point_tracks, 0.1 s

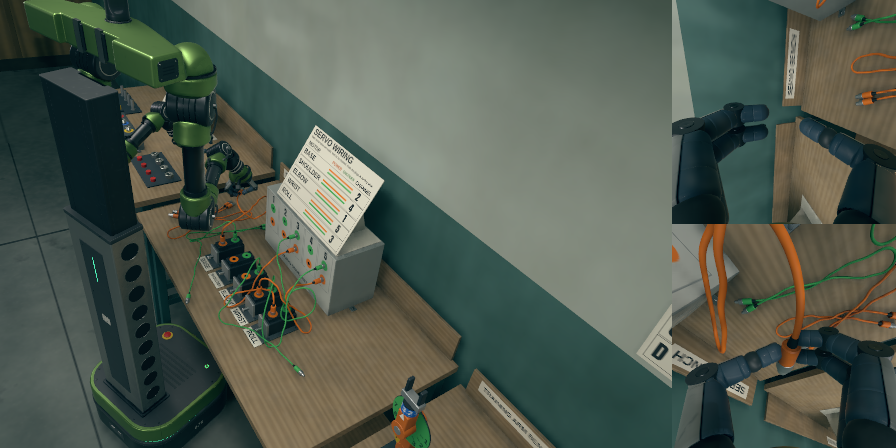R -383 -118 2059, -9 66 75, -99 1 -13, 9, tips 0 -10 126, 12 18 128, -12 16 131. L -522 -320 2093, 79 26 55, -49 81 33, 30, tips 0 24 130, 12 -23 130, -12 -23 131. Base. Camera 1359, 11 -80 -59
0: (239.4, 172.4, 1.970)
1: (244.5, 194.0, 2.061)
2: (237.2, 194.0, 2.057)
3: (0.000, -0.010, 0.126)
4: (0.012, 0.018, 0.128)
5: (-0.012, 0.016, 0.131)
10: (181.1, 135.5, 2.026)
11: (206.5, 150.8, 2.101)
12: (211.4, 140.4, 2.084)
13: (0.000, 0.024, 0.130)
14: (0.012, -0.023, 0.130)
15: (-0.012, -0.023, 0.131)
base: (0.000, 0.000, 0.000)

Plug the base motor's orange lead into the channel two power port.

0: (242.0, 173.2, 1.902)
1: (248.6, 195.7, 1.991)
2: (243.7, 195.2, 1.993)
3: (0.000, 0.006, 0.115)
4: (0.012, 0.005, 0.123)
5: (-0.012, -0.003, 0.120)
10: (181.2, 135.5, 2.027)
11: (206.6, 150.8, 2.101)
12: (211.5, 140.5, 2.085)
14: (0.012, -0.023, 0.131)
